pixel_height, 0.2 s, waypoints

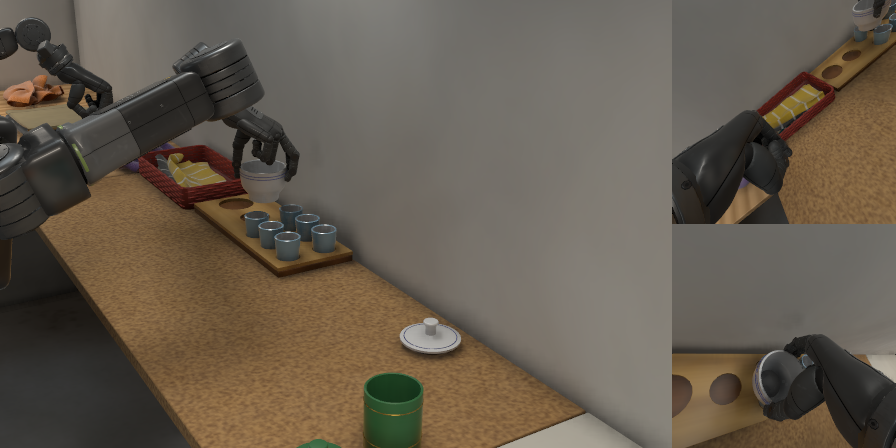R -132 471 1515, 0 100 5, 100 0 -6, 76, tips 16 0 124, 24 91 125, 6 91 125, -10 43 56, -22 41 51. L -505 450 1773, 4 99 -10, -94 0 -34, 0, tips 21 -44 81, 17 -48 125, 6 -43 74, -10 -40 66, -22 -39 60. Base. Camera 602, 0 35 94, 100 0 0

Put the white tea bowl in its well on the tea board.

R257167128500499499485t499519501i499489500m500490499r500500500l501499501 L096125152t500500500i500500500m500500500r500500500l500500500 B500500500
